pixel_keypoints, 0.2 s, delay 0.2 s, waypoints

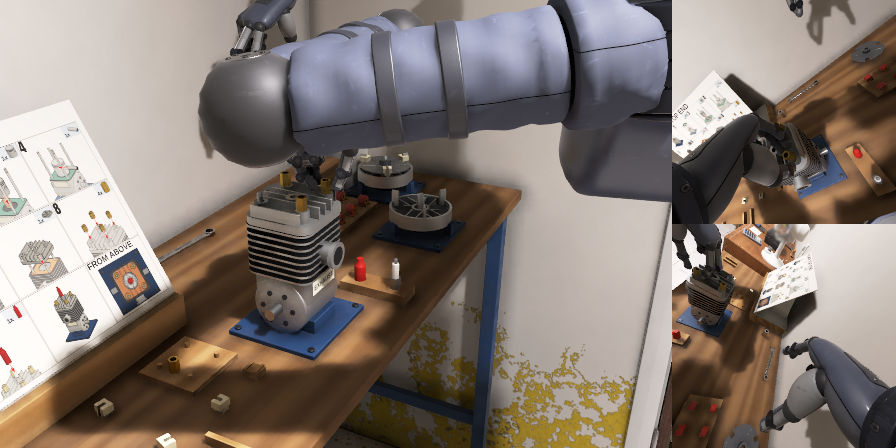R -110 -259 1244, 1 91 42, -69 32 -65, 96, tips 15 -12 123, 24 104 125, 7 106 125, -10 40 66, -21 39 59. L -13 -60 993, 1 91 42, 90 18 -41, 19, tips 15 -30 124, 24 -64 126, 6 -64 125, -10 -40 66, -22 -39 60. Base. Camera 1380, -1 -91 -42

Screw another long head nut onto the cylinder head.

R431161499459262499408280499t500500500i500502498m500500500r500500499l500500500 L487302500500435500477429499t500497500i500503500m500502500r500500500l500500500 B499500500
